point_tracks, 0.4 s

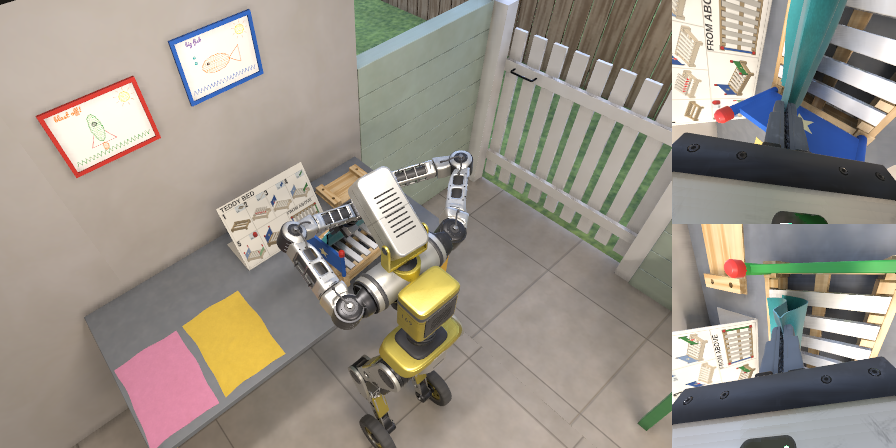R 132 -82 1941, -20 33 92, 80 60 -4, 2. L -10 26 1858, -41 35 84, 62 78 -3, 2. Base. Camera 1606, -7 -66 -75
0: (375.3, 191.7, 1.830)
1: (365.0, 201.4, 1.942)
2: (369.3, 204.6, 1.941)
10: (345.3, 218.6, 1.757)
11: (334.1, 231.8, 1.858)
12: (330.6, 227.4, 1.858)
base: (0.000, 0.000, 0.000)

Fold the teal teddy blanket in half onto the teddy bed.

0: (379.6, 197.3, 1.835)
1: (368.5, 206.0, 1.946)
2: (373.0, 209.5, 1.946)
10: (350.0, 225.1, 1.762)
11: (337.8, 237.1, 1.863)
12: (334.3, 232.5, 1.863)
